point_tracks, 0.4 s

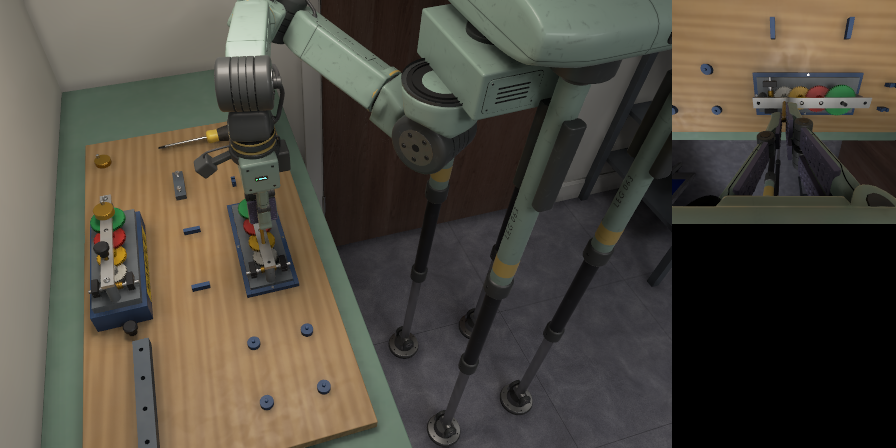R -114 -12 885, 0 67 74, -28 -71 64, 4. Base. Camera 791, 1 -67 -74
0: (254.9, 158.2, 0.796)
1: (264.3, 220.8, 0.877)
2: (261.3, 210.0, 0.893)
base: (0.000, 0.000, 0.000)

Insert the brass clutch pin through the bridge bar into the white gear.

0: (255.6, 164.0, 0.804)
1: (264.7, 224.6, 0.887)
2: (262.2, 215.7, 0.900)
